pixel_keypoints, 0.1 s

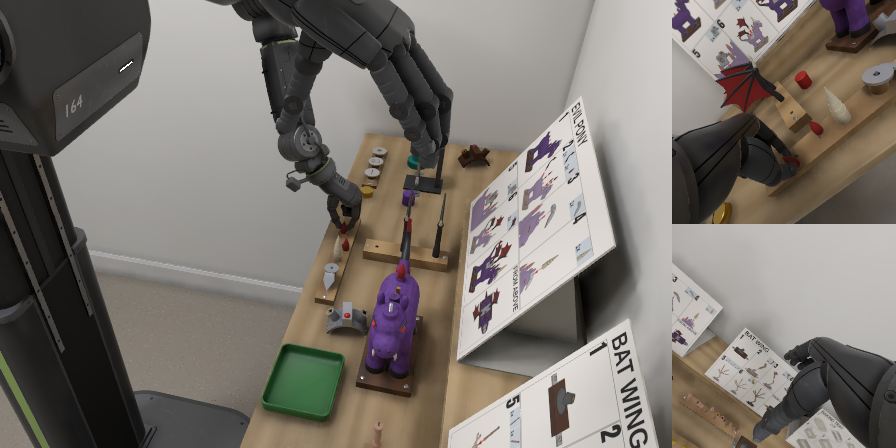R 15 -64 396, -2 79 62, 97 16 -17, 81, tips 13 -10 103, 18 89 104, 3 90 105, -11 90 102, -24 88 86. L 17 2 1234, -2 79 62, -97 -15 17, 1, tips 13 -29 104, 13 -49 106, 5 -37 59, -8 -34 52, -17 -33 47. Base. Camera 796, 2 -79 -62

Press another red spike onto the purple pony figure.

L509429500503499500511501500t500496499i501505499m500500499r500499499l500500499 B500500500
